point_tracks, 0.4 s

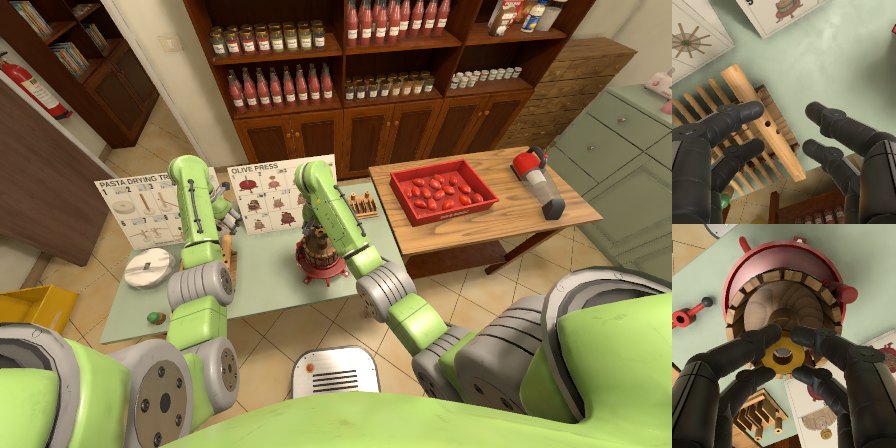R -53 29 757, 0 56 83, -95 -27 18, 5, tips 21 -9 144, 18 13 145, -18 14 146, -18 -15 146. L -377 7 782, 0 56 83, 95 26 -17, 34, tips 19 25 146, 18 -25 147, -18 -25 146, -18 25 146. Base. Head -5 56. Camera 863, 0 -56 -83
0: (317.0, 209.9, 0.658)
1: (323.0, 232.5, 0.755)
2: (315.9, 230.4, 0.760)
3: (0.021, -0.009, 0.144)
4: (0.018, 0.013, 0.145)
5: (-0.018, 0.014, 0.146)
6: (-0.018, -0.015, 0.146)
10: (211.1, 203.5, 0.682)
11: (233.6, 227.2, 0.777)
12: (220.3, 223.1, 0.787)
13: (0.019, 0.025, 0.146)
14: (0.018, -0.025, 0.147)
15: (-0.018, -0.025, 0.146)
16: (-0.018, 0.025, 0.146)
base: (0.000, 0.000, 0.000)
head: (-0.095, 0.979)

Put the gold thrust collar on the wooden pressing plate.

0: (317.4, 214.4, 0.677)
1: (322.4, 235.7, 0.775)
2: (317.0, 234.1, 0.778)
3: (0.019, 0.005, 0.136)
4: (0.018, -0.014, 0.130)
5: (-0.018, -0.015, 0.130)
6: (-0.018, 0.016, 0.130)
10: (211.1, 203.5, 0.683)
11: (233.6, 227.1, 0.778)
12: (220.3, 223.1, 0.787)
14: (0.018, -0.024, 0.146)
head: (-0.092, 0.978)
